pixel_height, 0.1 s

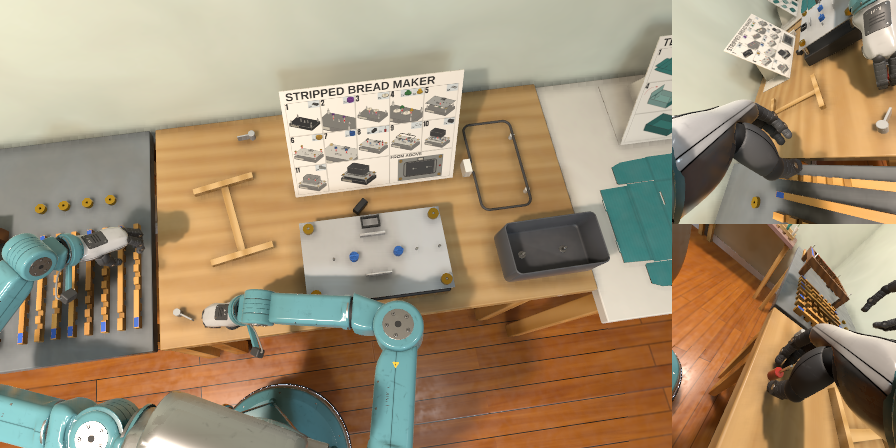R -262 1173 145, 0 100 0, -100 0 10, 28, tips 15 25 124, 24 68 125, 7 68 125. L -470 1052 281, 0 100 0, -76 0 -65, 35, tips 15 -22 124, 24 -72 125, 6 -72 125. Base. Camera 1195, 0 95 32, 100 0 0

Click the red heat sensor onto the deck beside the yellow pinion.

R227321022500500500490t500505500i500495500m500495500 L126253143500500500501t501500500i501500500m500500500 B500500500
